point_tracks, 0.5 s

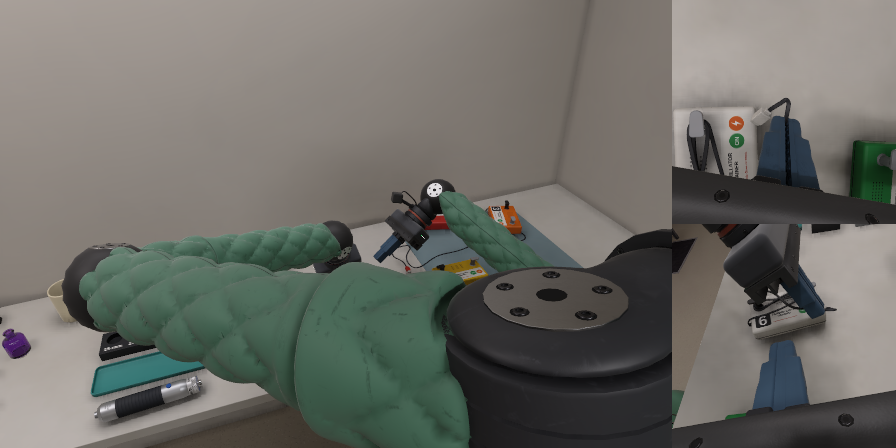R 110 82 1170, -69 72 3, -44 -46 77, 0. L 10 140 1204, 8 50 86, 94 -32 10, 1. Camera 845, -8 -84 -54
0: (412.5, 221.2, 1.166)
1: (381.0, 257.7, 1.162)
2: (376.9, 253.6, 1.178)
10: (335.3, 257.1, 1.100)
11: (342.9, 276.1, 1.205)
12: (335.1, 278.9, 1.203)

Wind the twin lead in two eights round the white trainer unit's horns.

0: (432.2, 205.5, 1.173)
1: (401.1, 241.8, 1.168)
2: (396.7, 238.0, 1.183)
10: (365.1, 281.7, 1.074)
11: (373.8, 296.6, 1.181)
12: (356.6, 302.5, 1.176)
